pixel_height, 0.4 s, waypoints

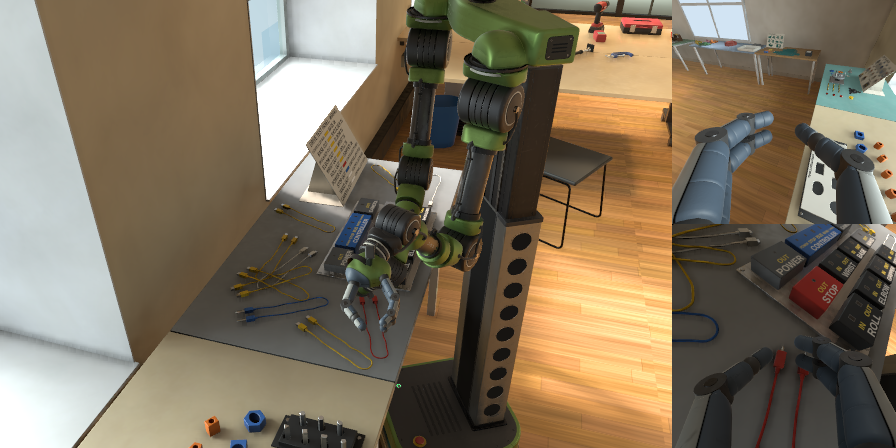R 56 1245 1539, -7 68 73, 89 -29 36, 24, tips 0 -21 145, 12 20 146, -12 20 146. L 55 801 883, 3 35 -94, -100 8 -1, 24, tips 0 21 145, 12 -20 146, -12 -20 146. Base. Camera 1313, -1 55 84, 100 2 0

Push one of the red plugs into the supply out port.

R360288062499500500501t500500500i500500500m500500500 L372321512500500500501t500500500i500500500m500500500 B500500500
